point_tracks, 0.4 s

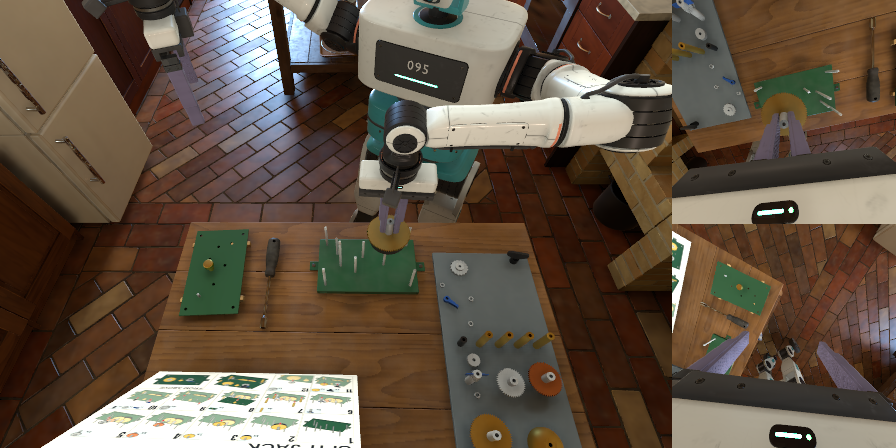R -288 -258 735, 4 56 83, -30 -79 54, 128. L 111 3 749, 3 56 83, -99 -7 9, 15. Base. Camera 812, -3 -56 -83
0: (167.6, 37.3, 0.635)
1: (195.9, 118.6, 0.695)
2: (189.4, 74.8, 0.775)
10: (394.7, 187.1, 0.649)
11: (380.2, 223.7, 0.750)
12: (397.4, 224.9, 0.747)
base: (0.000, 0.000, 0.000)

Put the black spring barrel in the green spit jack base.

0: (168.0, 37.2, 0.635)
1: (196.2, 118.5, 0.695)
2: (189.7, 74.7, 0.775)
10: (394.2, 190.4, 0.658)
11: (383.4, 226.5, 0.758)
12: (393.3, 227.1, 0.757)
